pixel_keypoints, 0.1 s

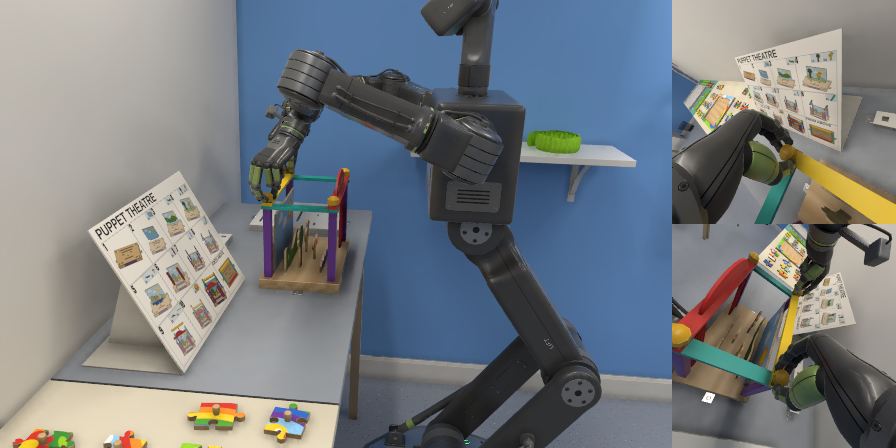R -122 -152 1631, -2 95 32, -26 31 -92, 18, tips 13 30 124, 24 62 125, 6 64 125, -10 43 56, -22 42 51. L -155 -66 1378, -4 94 33, 68 -22 70, 17, tips 15 -32 124, 25 -64 125, 5 -62 125, -10 -42 56, -22 -42 51. Base. Camera 1413, 2 -95 -32

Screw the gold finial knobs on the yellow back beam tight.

R454349501456415495452417506t504524492i498491497m499486494r500500500l500500500 L432378500436456494427457506t503474490i497514495m501511495r500500500l500500500 B500500500
